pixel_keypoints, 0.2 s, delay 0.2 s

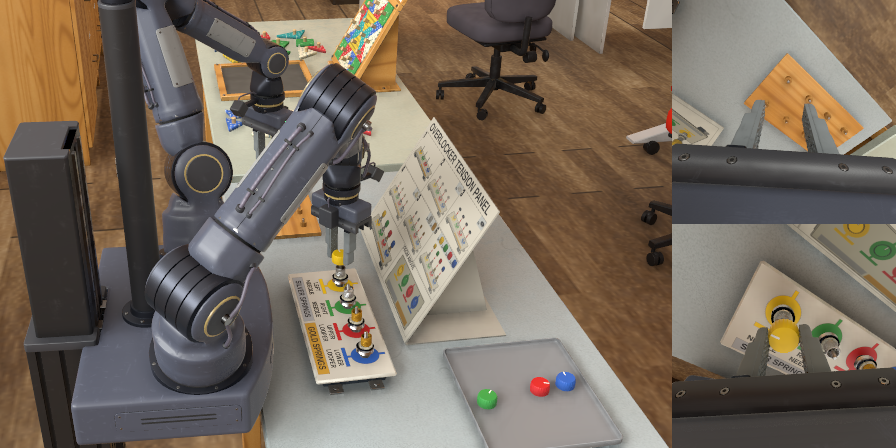R 9 57 1701, -1 87 49, 74 33 -58, 31. L -140 -132 1870, -2 87 49, -74 -34 58, 39. Base. Camera 1839, 1 -87 -49

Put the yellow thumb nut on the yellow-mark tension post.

R504460501496537499511548503 L431325500
